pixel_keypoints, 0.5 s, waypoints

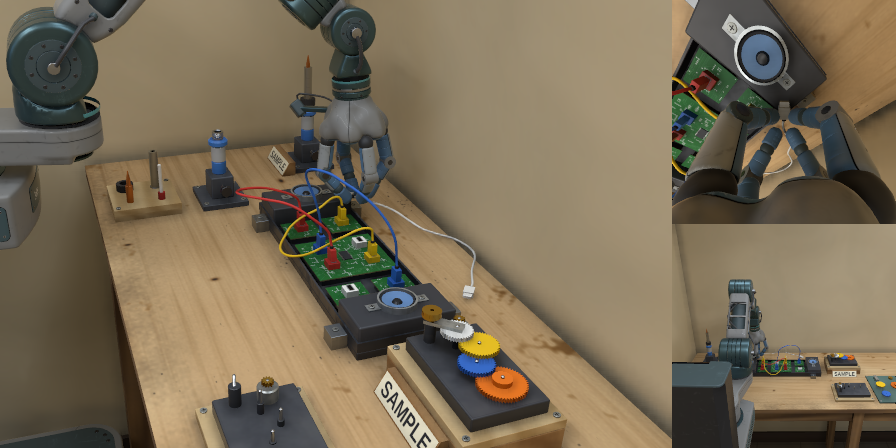R 36 -54 1270, 7 91 41, 93 -21 30, 19, tips 0 -21 157, 21 0 157, 0 17 156, -16 0 156. Base. Camera 1359, 3 -89 -45

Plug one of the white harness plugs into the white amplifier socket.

R521353501512461503531456502t500501500i498500499m500500500r500500500
